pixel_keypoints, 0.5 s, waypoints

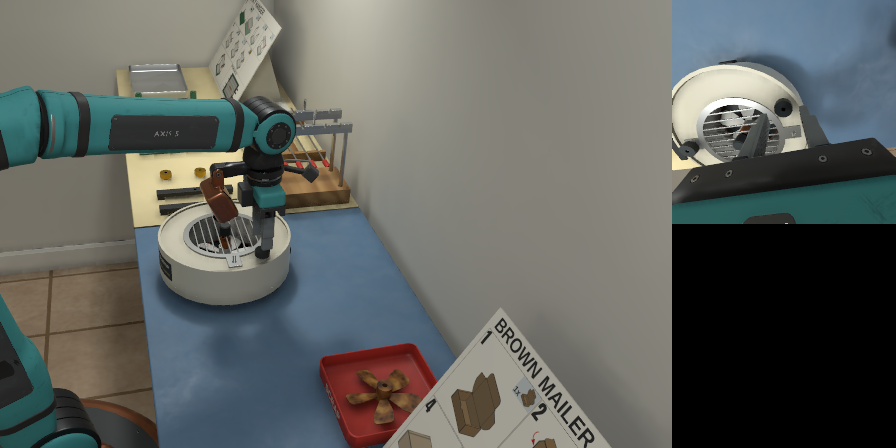R -137 22 1269, -8 84 53, 38 52 -77, 42. Camera 837, 8 -84 -53

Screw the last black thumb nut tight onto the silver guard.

R428454513422522512431550513
